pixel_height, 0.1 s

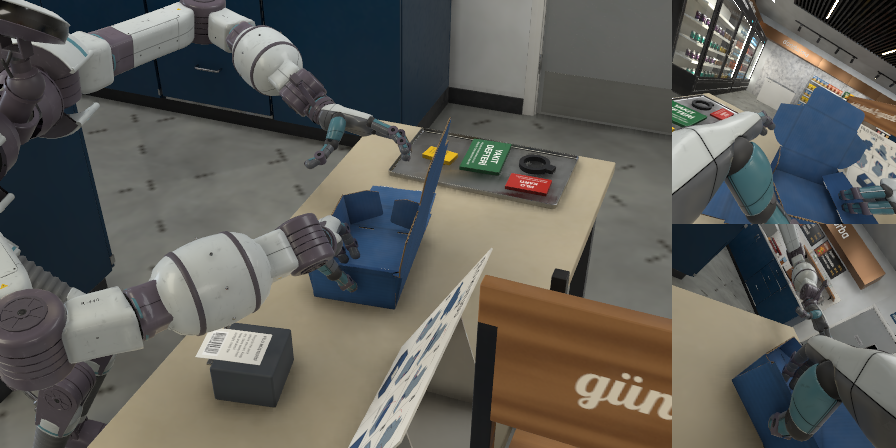R -24 1016 1316, 43 87 23, -7 -22 97, 51, tips 21 20 153, 30 91 155, 6 91 155. L 4 947 1583, 3 46 -89, -99 11 3, 119, tips 21 44 131, 30 -159 131, 6 -160 132. Base. Camera 1084, -3 57 82, 100 4 0

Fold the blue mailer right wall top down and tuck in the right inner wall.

R347267067500500500498t500501500i500498500m500500500 L358164136500501501500t500497501i500503503m500504503 B500500500
